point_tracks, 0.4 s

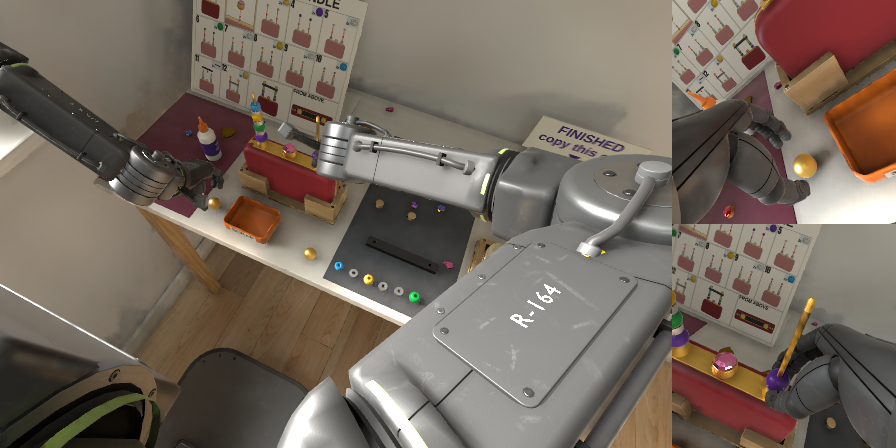R -30 -122 632, -42 29 86, 42 -78 47, 16, tips 13 25 104, 20 55 105, 6 53 105, -8 34 53, -18 33 48. L -262 -60 719, -4 51 86, -25 83 -50, 45, tips 13 -11 104, 20 -68 105, 6 -68 105, -8 -34 55, -18 -33 50. Base. Camera 644, 4 -50 -87
0: (348.1, 120.9, 0.529)
1: (314.0, 163.5, 0.624)
2: (322.7, 149.9, 0.641)
3: (0.013, 0.025, 0.104)
4: (0.020, 0.055, 0.105)
5: (0.006, 0.053, 0.105)
6: (-0.008, 0.034, 0.053)
7: (-0.018, 0.033, 0.048)
10: (191.2, 155.1, 0.615)
11: (202.4, 206.6, 0.702)
12: (216.0, 182.0, 0.735)
13: (0.013, -0.011, 0.104)
14: (0.020, -0.068, 0.105)
15: (0.006, -0.068, 0.105)
16: (-0.008, -0.034, 0.055)
17: (-0.018, -0.033, 0.050)
base: (0.000, 0.000, 0.000)

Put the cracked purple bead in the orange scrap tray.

0: (351.1, 88.1, 0.477)
1: (315.4, 136.9, 0.575)
2: (320.9, 128.7, 0.585)
3: (0.014, 0.034, 0.102)
4: (0.019, 0.048, 0.103)
5: (0.005, 0.049, 0.103)
6: (-0.008, 0.034, 0.050)
7: (-0.018, 0.033, 0.045)
10: (191.2, 155.1, 0.615)
11: (202.4, 206.6, 0.702)
12: (216.1, 182.0, 0.735)
13: (0.013, -0.010, 0.104)
14: (0.020, -0.069, 0.105)
15: (0.005, -0.069, 0.105)
